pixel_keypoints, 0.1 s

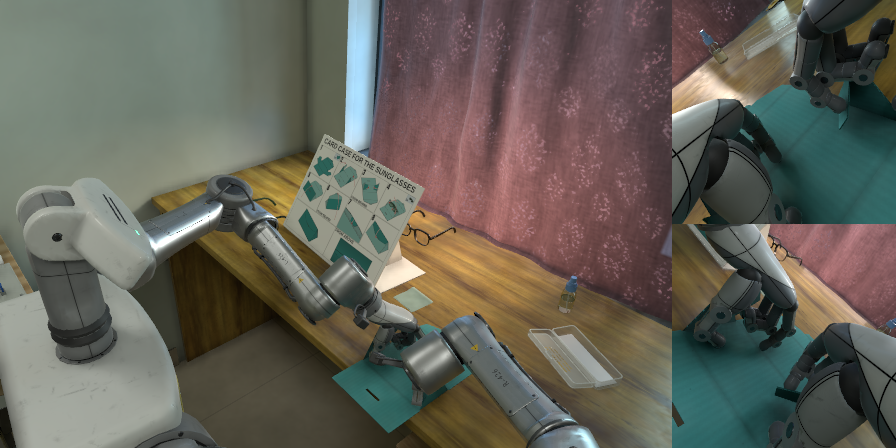R 166 313 1011, -5 79 61, 42 -54 73, 20, tips 16 26 122, 17 77 124, 7 47 80, -11 43 71. L 132 289 1108, 2 92 39, -97 12 -23, 31, tips 14 -18 123, 16 -83 124, 7 -47 81, -11 -43 72. Base. Camera 1565, 2 -86 -51

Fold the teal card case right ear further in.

R591684498582757495587738492t500500500i499499499m500500500r500500500 L561635505548710504573702505t499503503i500500500m500500500r500500500 B500500500
